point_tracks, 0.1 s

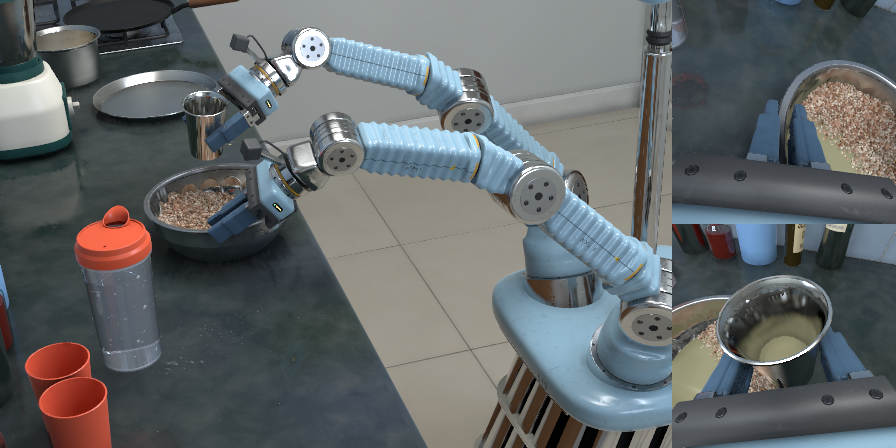R -219 -153 1842, -76 63 -15, -57 -53 63, 65. L -175 5 1682, -79 54 29, -12 -60 79, 15. Camera 876, -6 -88 -48
0: (258.0, 85.1, 1.861)
1: (215.0, 142.5, 1.816)
2: (189.4, 117.9, 1.869)
10: (280.6, 182.4, 1.648)
11: (218.0, 219.5, 1.696)
12: (218.9, 233.5, 1.668)

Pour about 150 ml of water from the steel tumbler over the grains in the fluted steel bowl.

0: (248.3, 78.3, 1.903)
1: (200.3, 130.1, 1.863)
2: (183.3, 111.2, 1.918)
10: (280.4, 182.7, 1.648)
11: (217.9, 222.9, 1.690)
12: (218.5, 230.9, 1.674)
